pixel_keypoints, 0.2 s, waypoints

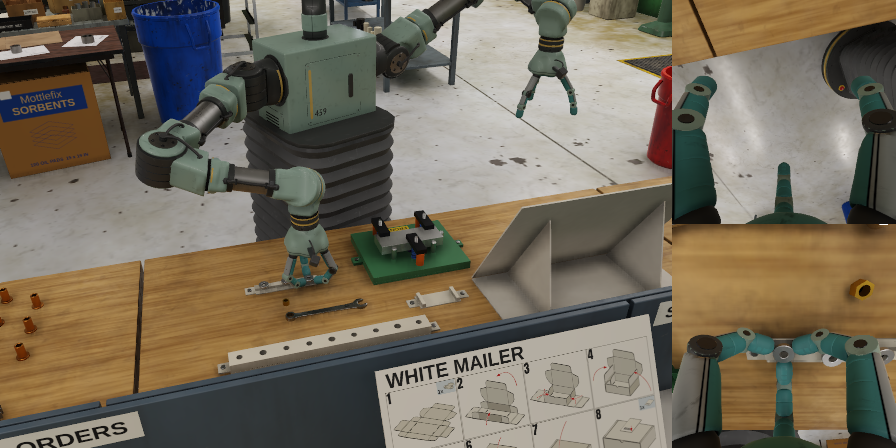R -60 127 1306, 3 85 52, -96 -12 25, 21, tips 0 -20 133, 16 9 133, -15 9 133. L 543 -312 1553, 3 85 52, -83 31 -46, 142, tips 0 82 147, 71 -41 147, -71 -41 147. Base. Camera 788, -3 -86 -52

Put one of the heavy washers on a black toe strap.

R469516500479585501465582499t500504500i496499500m503498500 L710256500682333500722314500 B500500500
